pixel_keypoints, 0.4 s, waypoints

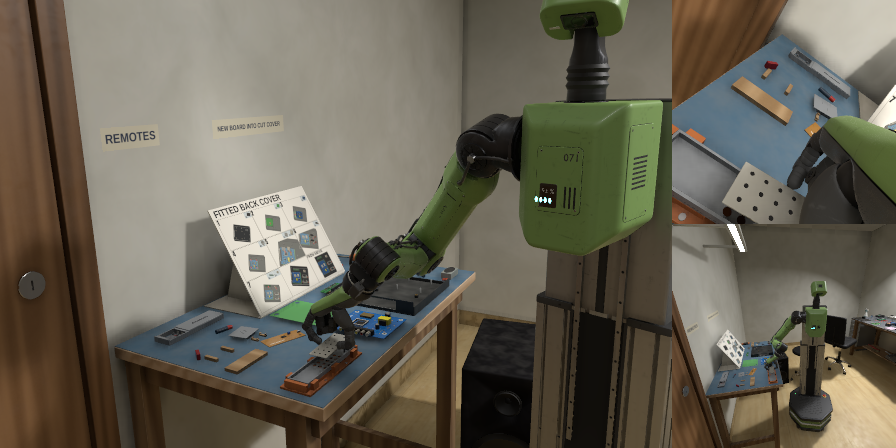R -13 251 1145, 3 98 21, -86 -9 51, 22, tips 17 21 107, 17 71 108, 6 45 63, -10 42 56. Base. Camera 534, -3 -98 -22

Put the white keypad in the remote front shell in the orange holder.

R491612508499698509488693502t500505499i501495498m500500500r500499501 B500500500
